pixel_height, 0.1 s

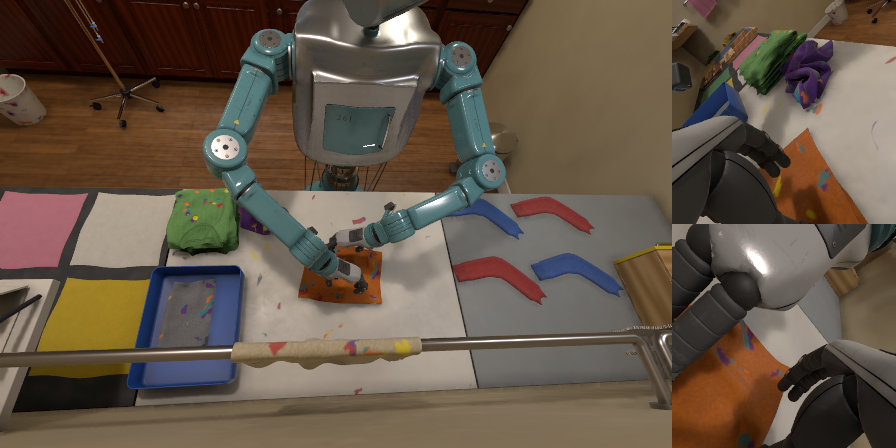R 95 839 226, -2 98 -18, 99 0 -10, 62, tips 15 8 125, 21 85 125, 4 85 125. L 102 837 339, -1 100 0, 100 1 0, 61, tips 15 -9 124, 21 -85 126, 4 -85 126. Base. Camera 905, 8 89 45, 100 -9 0

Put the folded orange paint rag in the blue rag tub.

R342285059500500500501t500500500i500500500m500500500 L344249061500501500501t500500500i500500500m500500500 B500500500
